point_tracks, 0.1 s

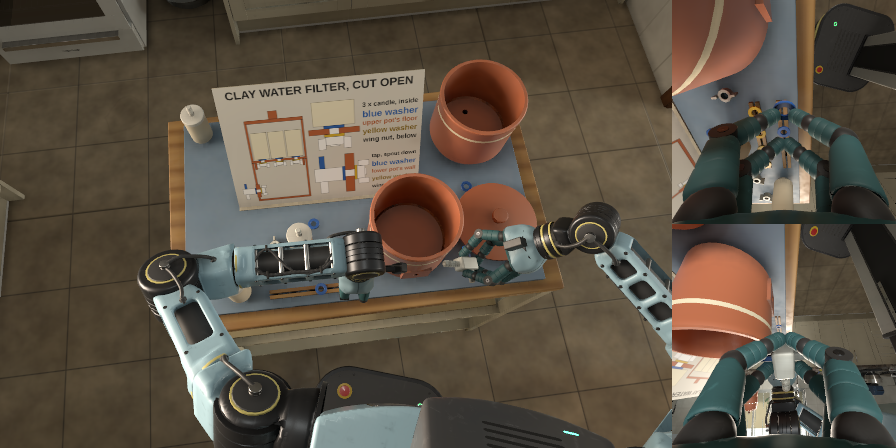R 255 74 936, -68 31 66, 9 94 -34, 0, tips 19 -5 130, 19 8 130, -19 18 131, -19 -18 131. L 32 116 1027, -6 29 95, 3 96 -29, 7, tips 18 12 130, 19 -11 129, -19 -6 130, -19 6 130. Base. Camera 1941, 0 -32 -95
0: (533.4, 244.7, 0.856)
1: (471.4, 257.7, 0.939)
2: (473.5, 268.1, 0.932)
3: (0.019, -0.005, 0.130)
4: (0.019, 0.008, 0.130)
5: (-0.019, 0.018, 0.131)
6: (-0.019, -0.018, 0.131)
10: (356.4, 267.4, 0.913)
11: (350.9, 286.3, 1.024)
12: (350.4, 273.2, 1.031)
13: (0.018, 0.012, 0.130)
14: (0.019, -0.011, 0.129)
15: (-0.019, -0.006, 0.130)
16: (-0.019, 0.006, 0.130)
base: (0.000, 0.000, 0.000)

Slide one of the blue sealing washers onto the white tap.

0: (528.2, 246.9, 0.855)
1: (466.6, 262.4, 0.935)
2: (469.2, 272.8, 0.928)
3: (0.019, -0.004, 0.129)
4: (0.019, 0.005, 0.129)
5: (-0.019, 0.012, 0.130)
6: (-0.019, -0.013, 0.130)
10: (360.0, 262.3, 0.855)
11: (376.0, 283.7, 0.959)
12: (372.3, 274.2, 0.968)
13: (0.019, 0.005, 0.127)
14: (0.019, 0.000, 0.125)
15: (-0.019, 0.009, 0.123)
16: (-0.019, -0.009, 0.123)
